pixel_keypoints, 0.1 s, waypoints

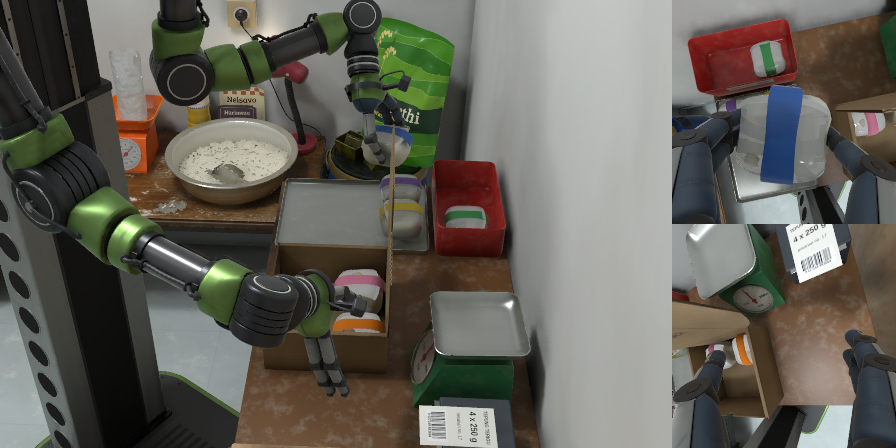R 14 176 1291, 41 56 72, -21 82 -53, 126, tips 0 -75 146, 12 74 147, -12 74 147. L 100 -156 1668, 35 80 48, -34 59 -73, 75, tips 0 46 145, 12 -45 147, -12 -46 147. Base. Camera 1098, 0 -80 -60

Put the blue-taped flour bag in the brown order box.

R475614500518612500499742499i500500500m500500500 L503339467501442473519410469t500491500i500508500m500509500 B500500500
